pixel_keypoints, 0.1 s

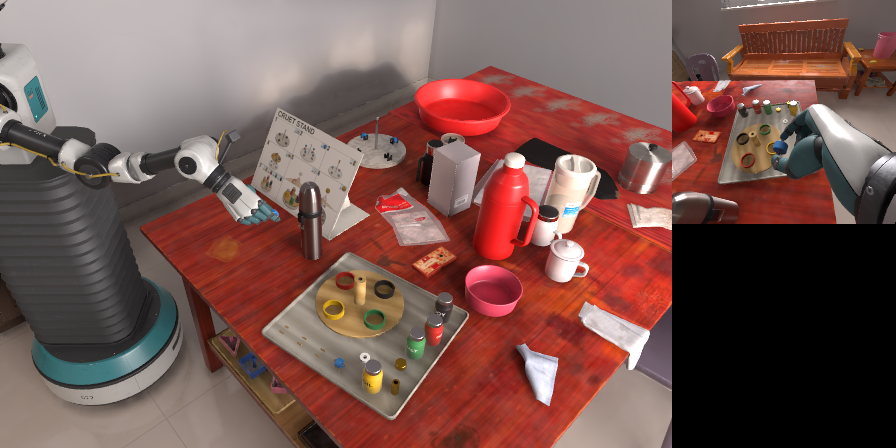R -157 -27 1281, 55 38 74, 50 56 -66, 16, tips 15 25 124, 15 68 126, 7 45 64, -10 42 58, -22 41 52. Base. Camera 1124, 0 -77 -64

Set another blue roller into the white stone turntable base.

R401453497433480494436487502t501507499i501494498m500500500r500500500l500500500 B504504500
